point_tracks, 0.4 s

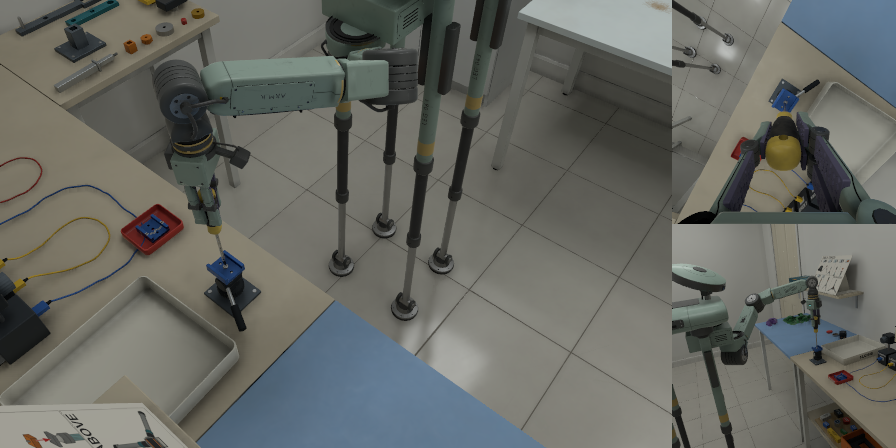R -218 -29 1023, 1 65 76, -14 76 -64, 31. Base. Camera 1025, -1 -65 -76
0: (196.2, 155.5, 0.931)
1: (213.5, 195.5, 1.039)
2: (205.6, 217.1, 1.007)
base: (0.000, 0.000, 0.000)

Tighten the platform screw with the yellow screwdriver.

0: (197.7, 159.5, 0.936)
1: (219.0, 202.0, 1.039)
2: (202.8, 216.8, 1.017)
